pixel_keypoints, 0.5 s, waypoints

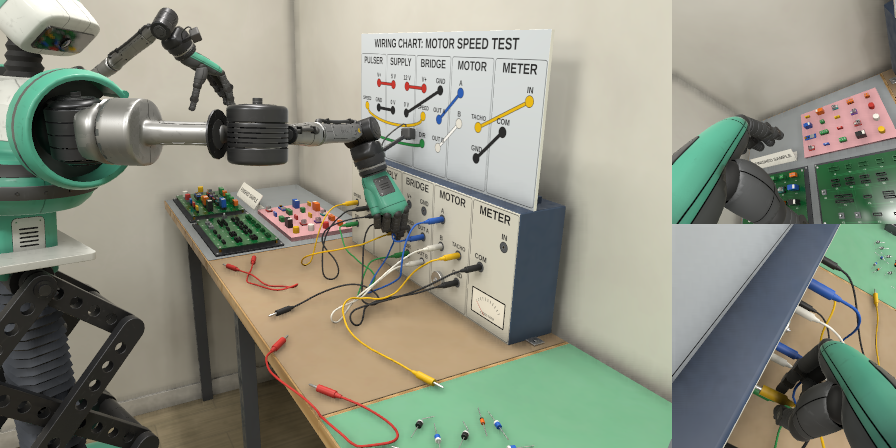R 124 15 1218, 8 74 67, 43 58 -70, 2, tips 10 36 124, 16 61 126, 7 45 63, -10 43 56, -22 42 51. L -318 -308 1467, 1 95 31, -70 23 -67, 96, tips 15 12 123, 21 -106 124, 4 -106 125, -13 -107 122, -28 -104 102. Base. Camera 510, -1 -95 -31

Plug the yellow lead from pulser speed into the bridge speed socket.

R553444495549503498556516494t503497500i500501500m500498505r500498506l500498505 L372248500357323500395317500 B500500500
